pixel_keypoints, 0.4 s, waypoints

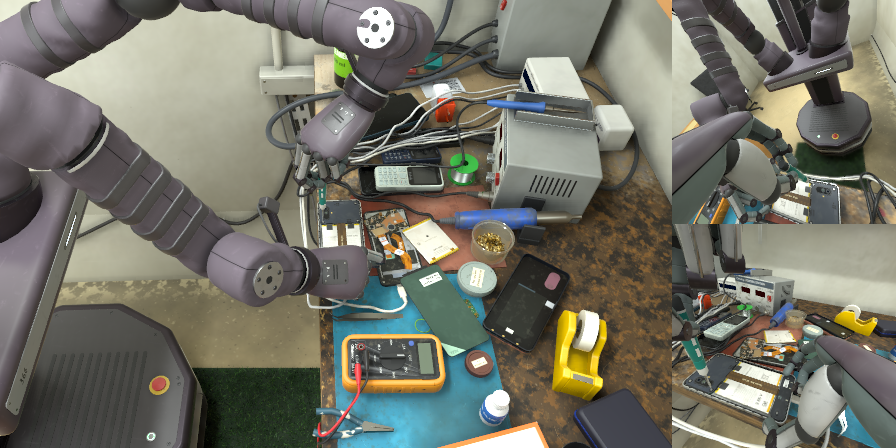R 8 68 915, 3 15 99, 100 -7 -2, 41, tips 15 2 134, 15 82 134, 7 35 80, -9 32 70, -22 32 62. L -21 -76 889, -5 58 81, 79 -47 39, 4, tips 15 -32 139, 24 -50 140, 6 -52 140, -9 -29 61, -22 -33 54. Camera 1549, 1 -63 -78

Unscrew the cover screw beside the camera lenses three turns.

R502552501487564500522560501t500500500i500498501m500500500r500500499l500500500 L489344505491425502481433504t501491498i499504498m500505498r500500500l500500500
